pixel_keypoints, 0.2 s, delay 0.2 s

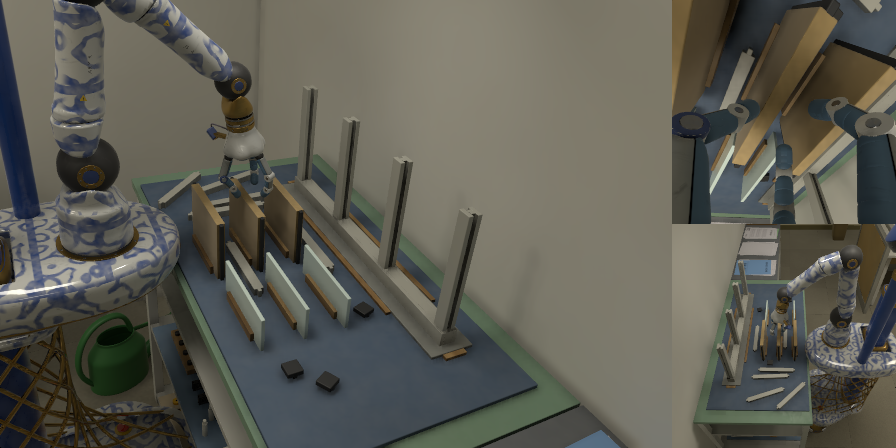R -188 -82 1357, 7 81 58, 89 -31 33, 52, tips 0 -34 147, 29 17 146, -29 17 147. Base. Camera 818, 9 -85 -51

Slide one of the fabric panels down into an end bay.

R407404520401480520428467518t500503500i498499500m502499500
